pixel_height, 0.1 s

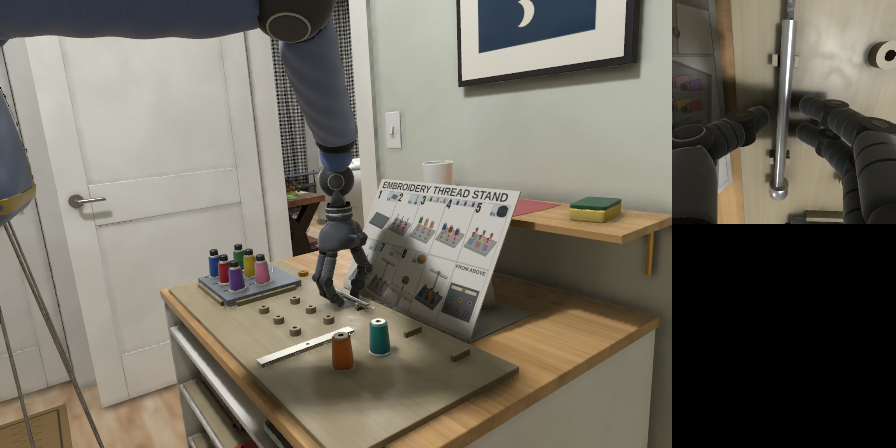R -10 388 1022, -1 100 -1, -84 -1 -55, 28, tips 0 -26 177, 15 25 178, -15 24 178. Camera 422, -2 21 98, 100 8 0

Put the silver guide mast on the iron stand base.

R344292037500500500492t500505500i500495500m500496500
